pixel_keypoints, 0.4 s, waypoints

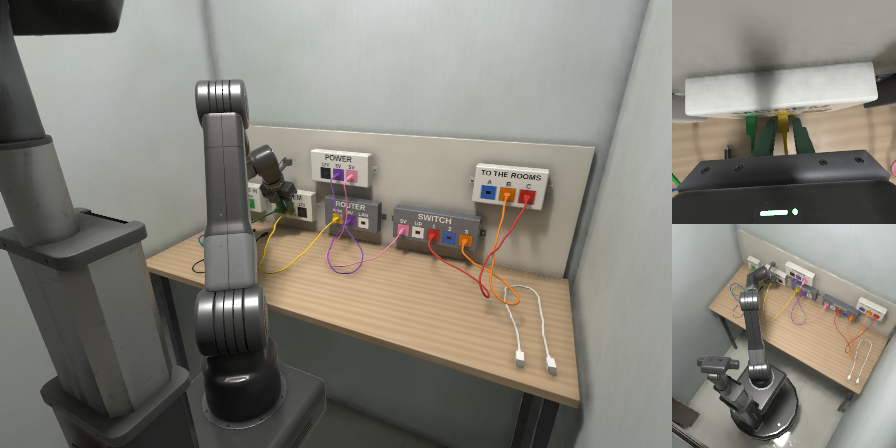R -167 -49 1304, 23 65 72, 89 16 -43, 24. Base. Camera 555, -2 -92 -39

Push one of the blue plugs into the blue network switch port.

R437435489443471492456475488 B501500500
